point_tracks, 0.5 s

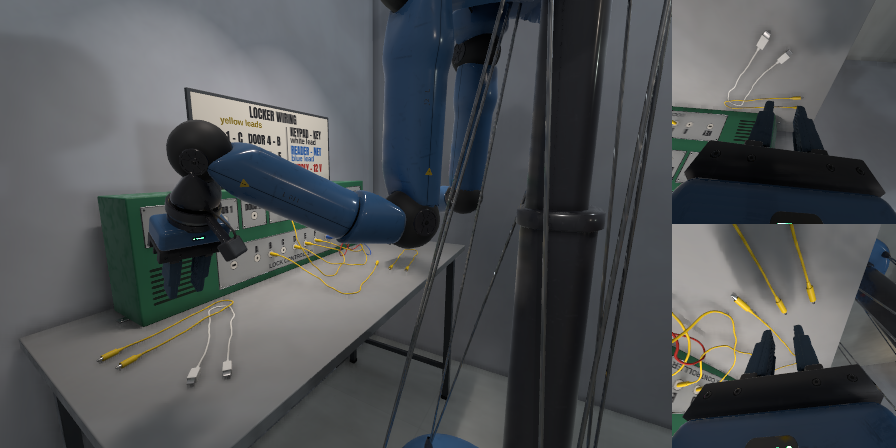R 211 64 1125, -21 97 -15, 80 8 -59, 29. L -239 95 485, -32 82 47, -69 13 -71, 29. Base. Camera 1157, -2 -99 -17
0: (398.5, 209.1, 1.143)
1: (386.6, 239.8, 1.139)
2: (398.7, 241.4, 1.111)
10: (191.3, 219.8, 0.429)
11: (166.7, 287.4, 0.467)
12: (199.2, 278.9, 0.502)
base: (0.000, 0.000, 0.000)

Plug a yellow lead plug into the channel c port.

0: (396.8, 219.4, 1.143)
1: (384.9, 250.1, 1.139)
2: (397.0, 251.9, 1.110)
10: (190.9, 219.9, 0.428)
11: (166.5, 287.5, 0.467)
12: (199.0, 279.0, 0.502)
